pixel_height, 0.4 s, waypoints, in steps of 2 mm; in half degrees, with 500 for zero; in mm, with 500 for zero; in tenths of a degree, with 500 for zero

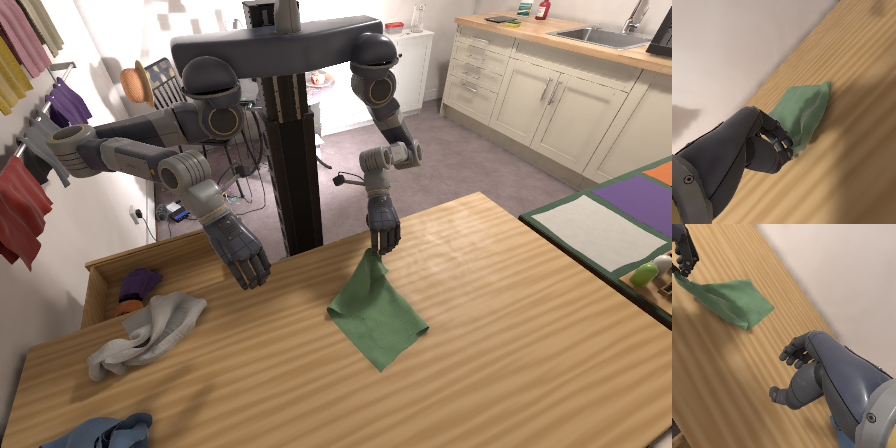R -192 517 431, 0 100 0, 76 0 -65, 44, tips 15 17 124, 21 76 125, 4 76 125, -13 77 122, -28 79 109. L 90 612 570, 2 97 -23, -7 23 97, 0, tips 16 -42 123, 21 -55 125, 4 -54 124, -13 -51 122, -28 -53 109. Base. Camera 1449, -2 67 74, 100 3 0

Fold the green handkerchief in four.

R252268466500500500501t500500500i500499500m500500500r500500500l500500500 L375247414503499501500t501495498i499505498m500500500r500499500l500500500 B500500500
